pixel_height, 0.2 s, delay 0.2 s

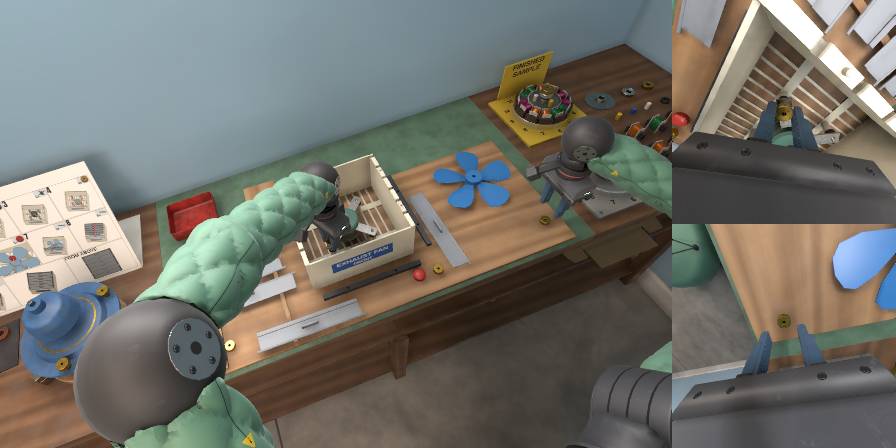R 417 797 582, 0 100 0, -34 0 94, 37. L -104 796 522, 0 100 1, -69 -1 72, 23. Base. Camera 879, -9 81 58, 99 11 0

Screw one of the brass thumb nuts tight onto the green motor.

R551204082500500500500 L330240079500500500491 B500500500
